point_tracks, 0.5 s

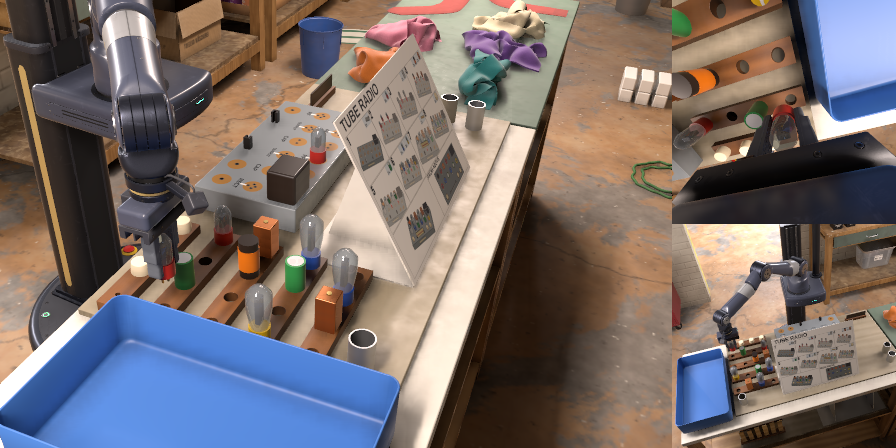R -249 55 1037, -3 82 57, -36 52 -77, 31. Base. Camera 750, 4 -82 -57
0: (152.9, 190.5, 0.969)
1: (171.8, 251.2, 1.056)
2: (152.8, 270.9, 1.017)
base: (0.000, 0.000, 0.000)

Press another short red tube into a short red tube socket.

0: (197.8, 123.1, 1.016)
1: (207.4, 191.0, 1.093)
2: (200.7, 197.7, 1.077)
